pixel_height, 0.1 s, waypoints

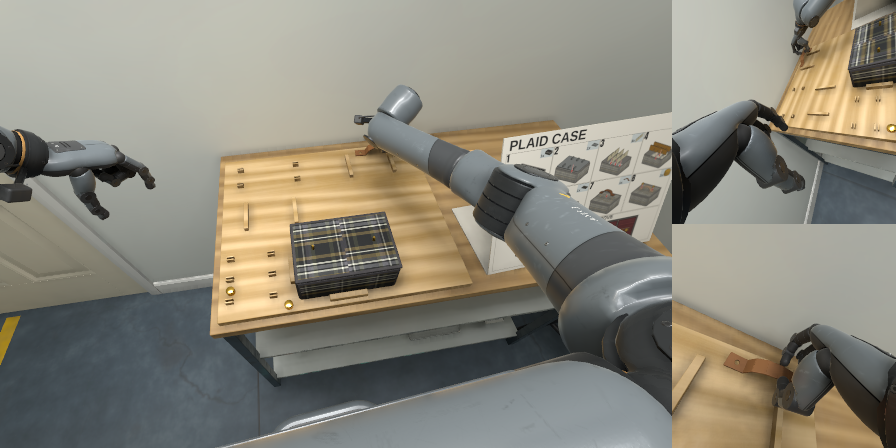R 136 603 697, 2 100 0, 11 -1 99, 8, tips 18 28 107, 25 61 109, 6 44 68, -13 40 60. L -379 437 369, 0 100 1, -57 1 -82, 49, tips 17 -2 124, 28 -90 124, 6 -44 75, -13 -40 67. Base. Head -13 55. Camera 650, 0 82 57, 100 0 0

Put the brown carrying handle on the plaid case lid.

R384141056500500500497t500502499i500495498m500500497r500501497 L123194214500499499501t500499500i500500500m500500500r500500500 B500500500 E505500
